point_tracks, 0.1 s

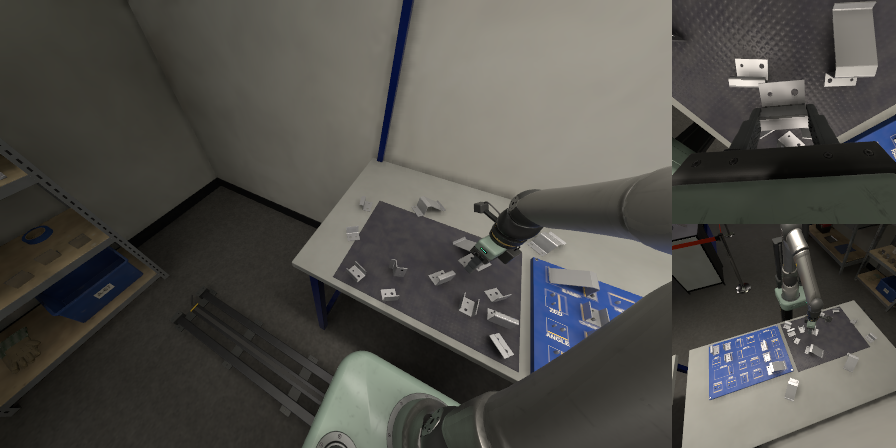R 396 111 624, -1 64 77, 89 -35 29, 53. Base. Camera 661, 0 -64 -77
0: (502.3, 237.5, 0.531)
1: (467.7, 268.0, 0.613)
2: (486.3, 257.6, 0.634)
base: (0.000, 0.000, 0.000)

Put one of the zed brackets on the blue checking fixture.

0: (529.4, 244.1, 0.523)
1: (494.1, 274.8, 0.604)
2: (506.1, 262.9, 0.627)
